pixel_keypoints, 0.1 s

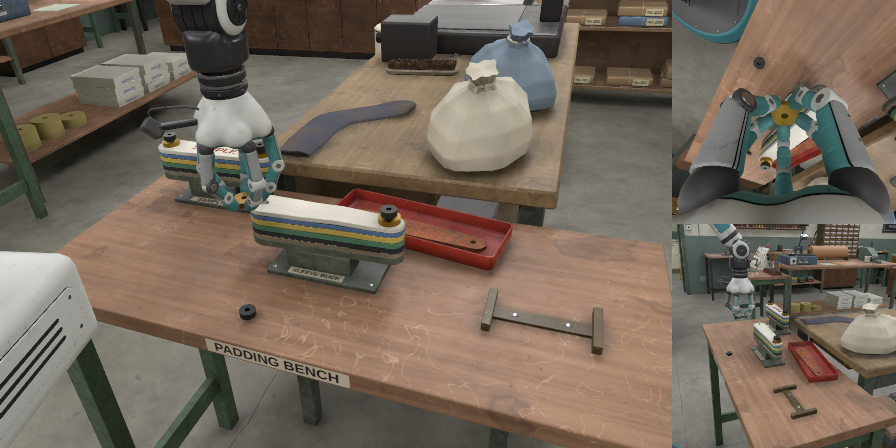R -130 -40 769, 7 85 53, 61 -45 65, 27, tips 0 -20 147, 21 -7 146, 13 18 146, -13 17 146, -20 -6 145. Base. Camera 1333, -6 -85 -53

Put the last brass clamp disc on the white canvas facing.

R404315553409439556424426542t500511495i487505493m491488493r510488493l512503494 B500500500
